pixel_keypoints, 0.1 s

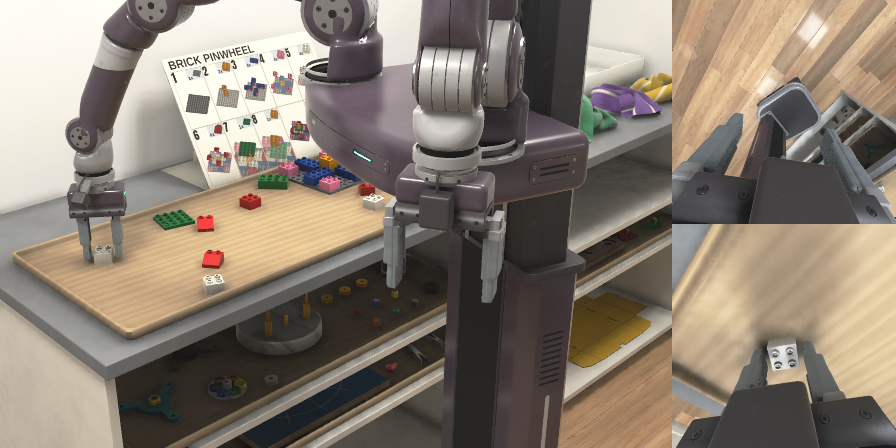R -421 46 1680, 0 92 40, 99 -5 11, 44. L 114 61 1006, 1 92 39, -94 -13 32, 94. Base. Camera 742, -1 -92 -40

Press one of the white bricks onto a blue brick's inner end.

R261444500 L608428500554571500655594500 B500500500
